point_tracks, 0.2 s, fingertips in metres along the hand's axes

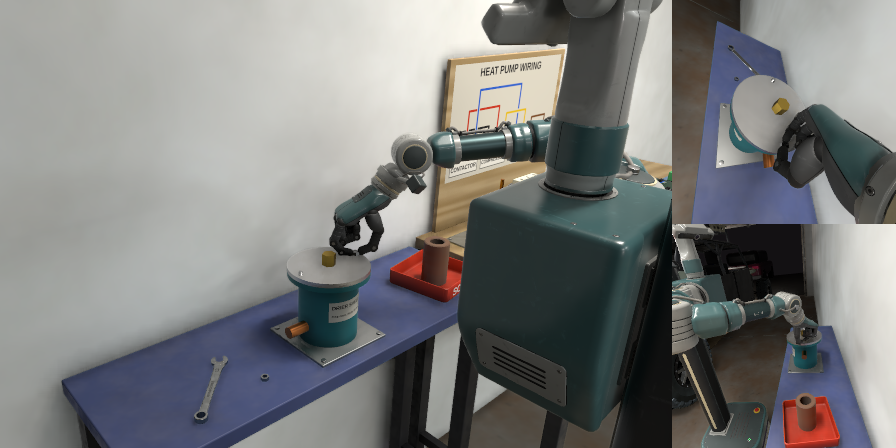R 36 62 1129, -1 93 37, -99 5 -16, 2, tips 18 35 106, 18 58 108, 6 44 63, -10 42 57, -22 42 51. Camera 1407, 2 -93 -38
0: (355.6, 196.1, 1.084)
1: (359.5, 254.8, 1.130)
2: (348.4, 255.5, 1.127)
3 thumb: (0.018, 0.035, 0.106)
4 index: (0.018, 0.058, 0.108)
5 middle: (0.006, 0.044, 0.063)
6 ring: (-0.010, 0.042, 0.057)
7 little: (-0.022, 0.042, 0.051)

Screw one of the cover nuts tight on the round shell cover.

0: (355.8, 196.2, 1.085)
1: (359.5, 255.8, 1.127)
2: (349.3, 254.9, 1.131)
3 thumb: (0.019, 0.041, 0.103)
4 index: (0.020, 0.048, 0.103)
6 ring: (-0.010, 0.043, 0.056)
